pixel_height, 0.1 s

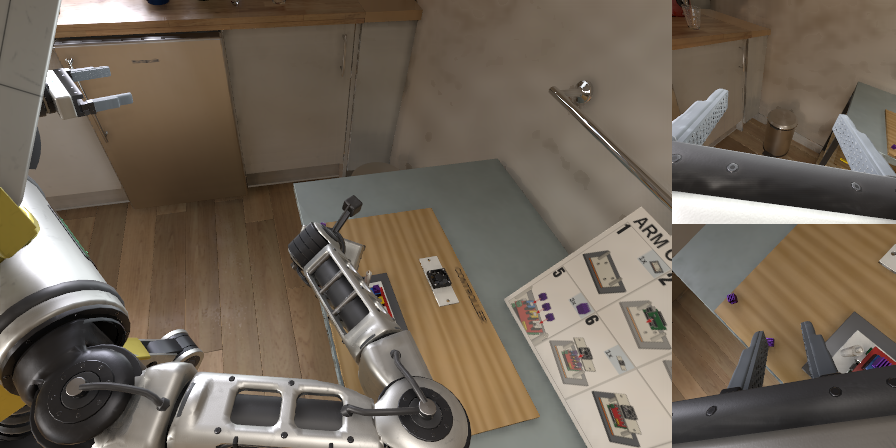R 44 631 472, 25 77 59, 92 0 -38, 36. L -444 472 764, 76 14 64, 64 3 -77, 110. Base. Camera 726, 4 76 65, 100 -5 0

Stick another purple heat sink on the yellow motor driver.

R332244081500517500500 L114084254 B500500500
